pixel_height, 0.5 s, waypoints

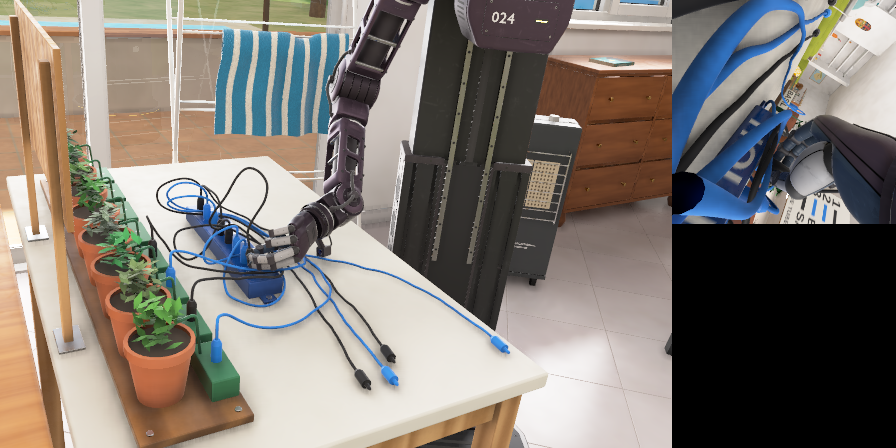R -89 479 931, -94 23 -25, 25 -5 -97, 9, tips 12 29 104, 19 50 105, 5 50 104, -8 36 47, -18 35 43. Base. Camera 536, 4 40 92, 100 -9 0

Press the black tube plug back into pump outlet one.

R252259052500500500491t503522491i499490496m499491496r500499500l501499501 B500500500
